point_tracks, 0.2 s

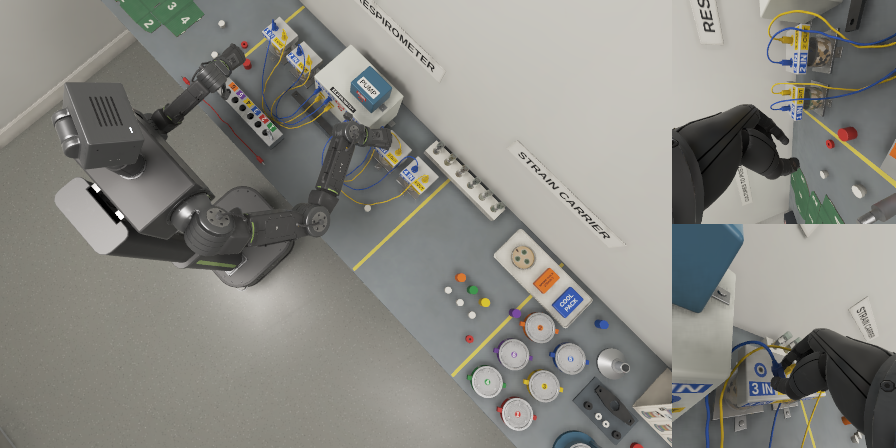R 165 -282 1331, 23 16 96, 96 -20 -20, 3, tips 13 29 104, 13 52 105, 6 37 55, -9 35 49, -18 34 45. L -354 -575 1327, -36 -51 78, -86 51 -7, 12, tips 12 -22 104, 13 -57 105, 5 -36 62, -8 -34 55, -18 -33 49. Base. Camera 1428, 0 -14 -99
0: (378.4, 127.5, 1.216)
1: (379.5, 142.2, 1.333)
2: (386.1, 140.5, 1.329)
3: (0.013, 0.029, 0.104)
4: (0.013, 0.052, 0.105)
5: (0.006, 0.037, 0.055)
6: (-0.009, 0.035, 0.049)
7: (-0.018, 0.034, 0.045)
10: (237.9, 62.3, 1.233)
11: (228.1, 58.2, 1.326)
12: (236.2, 53.8, 1.328)
13: (0.012, -0.022, 0.104)
14: (0.013, -0.057, 0.105)
15: (0.005, -0.036, 0.062)
16: (-0.008, -0.034, 0.055)
17: (-0.018, -0.033, 0.049)
base: (0.000, 0.000, 0.000)

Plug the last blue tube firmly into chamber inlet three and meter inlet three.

0: (377.8, 133.4, 1.213)
1: (380.1, 141.8, 1.331)
2: (385.9, 141.1, 1.326)
3: (0.014, 0.033, 0.103)
4: (0.014, 0.048, 0.104)
5: (0.005, 0.037, 0.055)
10: (237.9, 62.3, 1.233)
11: (228.0, 58.3, 1.326)
12: (236.3, 53.8, 1.328)
